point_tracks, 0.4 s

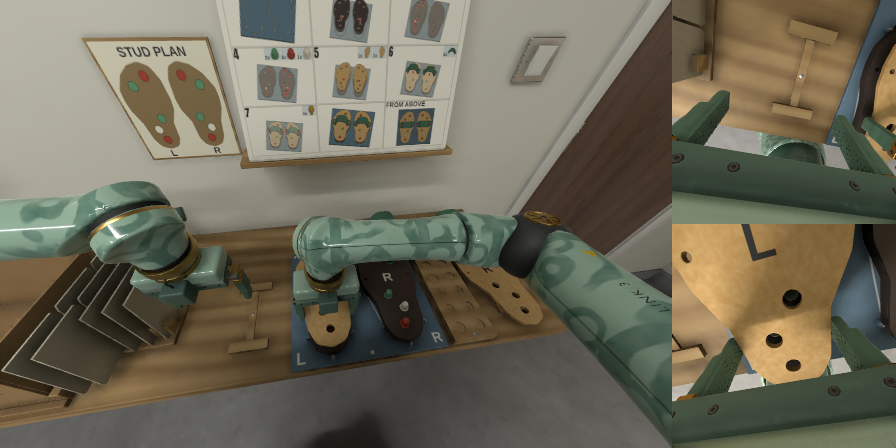R -18 181 468, 0 74 67, 99 -9 10, 93. L -222 130 404, -1 63 77, 99 -11 10, 110. Base. Head 0 43. Camera 508, 0 -74 -68
0: (324.8, 276.5, 0.387)
1: (299.0, 313.3, 0.462)
2: (353.0, 306.2, 0.473)
10: (176.6, 261.8, 0.312)
11: (249.1, 290.1, 0.411)
12: (174.1, 299.9, 0.398)
base: (0.000, 0.000, 0.000)
head: (0.000, 0.743)

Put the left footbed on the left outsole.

0: (324.5, 277.2, 0.388)
1: (301.1, 313.3, 0.464)
2: (350.1, 306.9, 0.475)
10: (176.7, 261.8, 0.311)
11: (249.3, 290.0, 0.411)
12: (174.1, 299.9, 0.398)
head: (-0.002, 0.743)
